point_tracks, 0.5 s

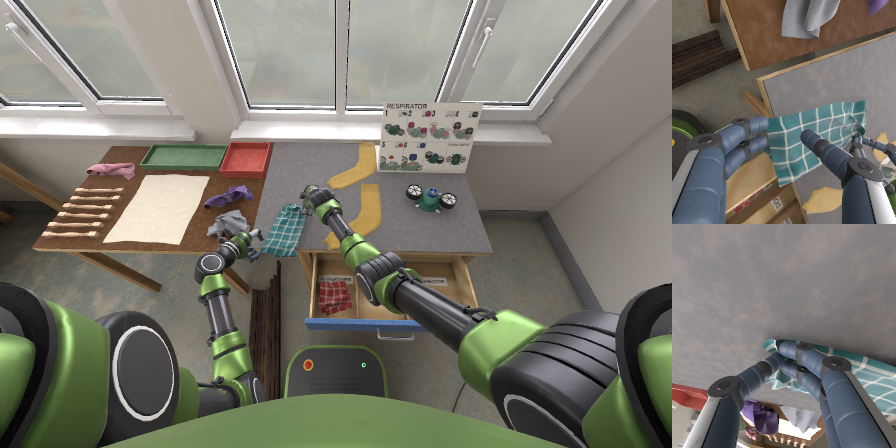R -133 -64 1009, -37 34 86, 6 94 -35, 0, tips 0 -8 145, 12 4 146, -12 3 147. L -291 80 893, 19 9 98, 33 -94 2, 35, tips 0 27 145, 12 -25 147, -12 -26 147. Base. Head 0 57. Camera 1601, 0 -54 -84
0: (311.5, 195.3, 0.906)
1: (303.5, 205.8, 1.013)
2: (303.5, 210.1, 1.006)
3: (0.000, -0.008, 0.145)
4: (0.012, 0.004, 0.146)
5: (-0.012, 0.003, 0.147)
10: (238.6, 244.5, 0.776)
11: (259.7, 237.5, 0.894)
12: (254.7, 251.5, 0.893)
13: (0.000, 0.027, 0.145)
14: (0.012, -0.025, 0.147)
15: (-0.012, -0.026, 0.147)
base: (0.000, 0.000, 0.000)
head: (0.002, 0.999)

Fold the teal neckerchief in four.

0: (311.6, 194.5, 0.908)
1: (303.6, 204.9, 1.015)
2: (303.7, 209.2, 1.009)
3: (0.000, 0.003, 0.140)
4: (0.012, -0.005, 0.142)
5: (-0.012, -0.006, 0.142)
10: (238.2, 239.1, 0.773)
11: (260.1, 235.8, 0.891)
12: (253.7, 249.5, 0.886)
14: (0.012, -0.025, 0.146)
